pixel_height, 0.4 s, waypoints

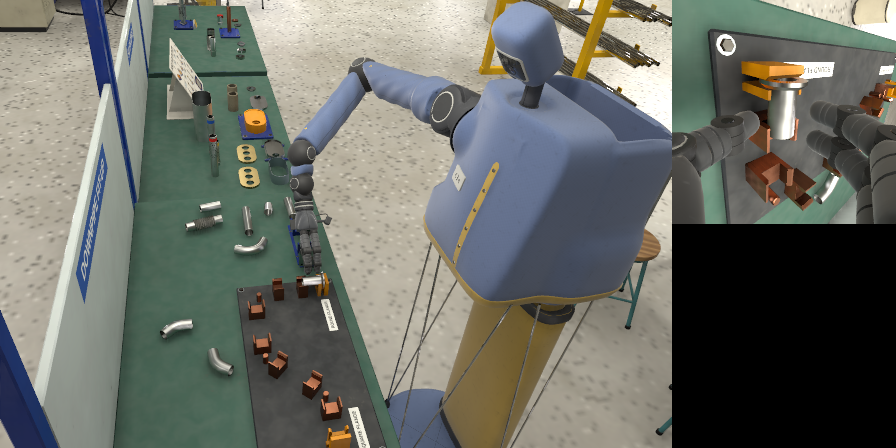R 7 1147 1278, 16 74 -65, 16 -67 -72, 45, tips 0 -34 176, 15 33 178, -15 33 178. Base. Camera 1240, 5 60 80, 100 -8 0

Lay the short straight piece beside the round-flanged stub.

R295243142510497502501t500500500i500501500m500501500 B500500500
